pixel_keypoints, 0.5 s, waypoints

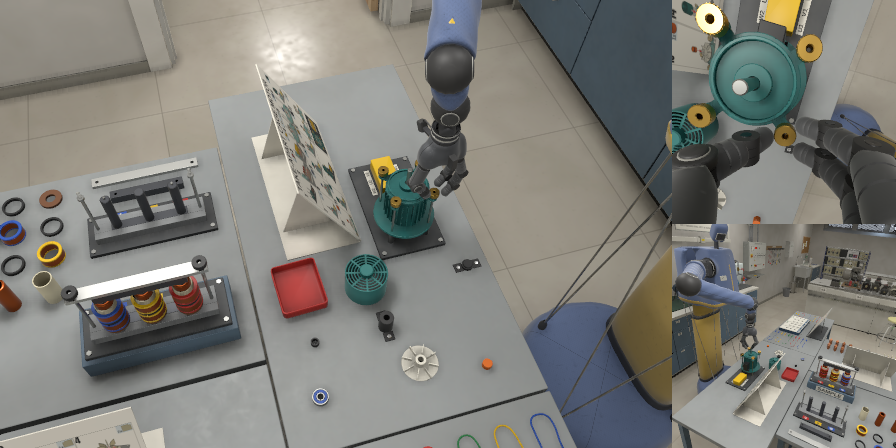R 226 -83 1448, 1 55 83, 89 -38 24, 21, tips 0 -23 176, 15 21 178, -15 21 178. Base. Camera 1357, 0 -56 -83

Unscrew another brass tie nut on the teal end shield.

R603393501587439508606450492t500500500i500500500m500501500
